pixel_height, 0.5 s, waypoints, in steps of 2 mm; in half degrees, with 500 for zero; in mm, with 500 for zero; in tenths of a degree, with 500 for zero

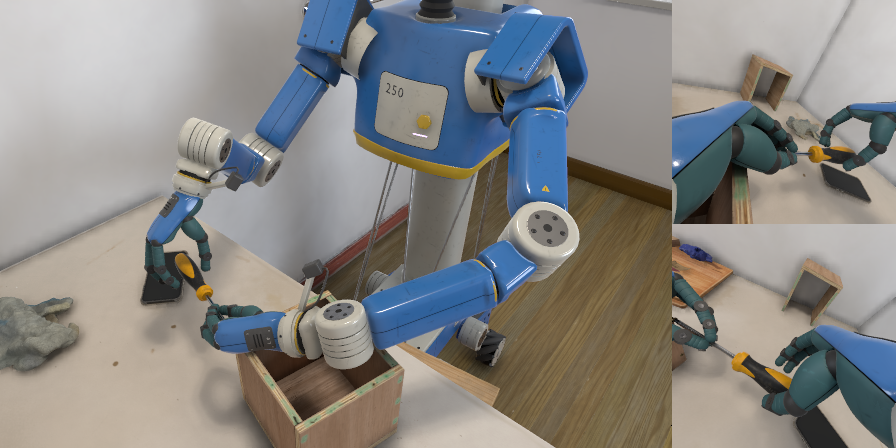R -252 582 648, 20 96 -18, -81 6 -58, 43, tips 14 14 124, 24 72 125, 6 73 125. L -178 584 559, -52 38 76, 83 2 56, 0, tips 15 -41 124, 23 -52 125, 7 -53 125. Base. Camera 1443, 0 59 81, 100 0 0

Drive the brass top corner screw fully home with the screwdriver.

R187271430447500573503t500501500i500505500m501504500 L221314426505500501500t500494498i499501500m500502499 B500500500
